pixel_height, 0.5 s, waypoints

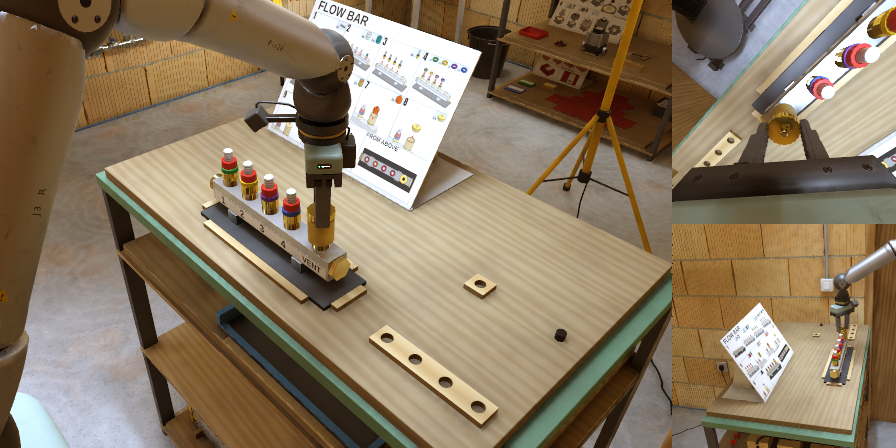R -12 510 725, 0 100 0, -7 0 100, 40. Base. Camera 668, 1 59 80, 100 -2 0

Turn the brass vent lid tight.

R320208160500632500490 B500500500
